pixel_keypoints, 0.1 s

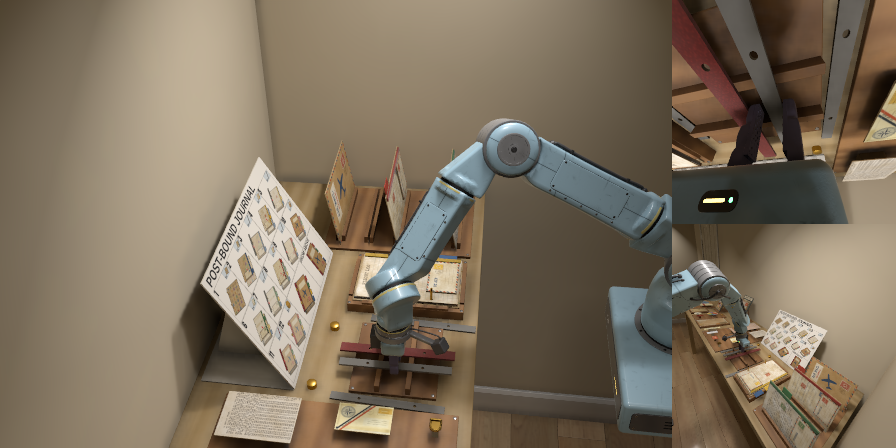R 114 276 1620, 6 80 60, -17 60 -78, 24. Base. Camera 1240, -5 -79 -61

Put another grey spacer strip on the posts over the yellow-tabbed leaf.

R556643500557705494557715506 B500500500
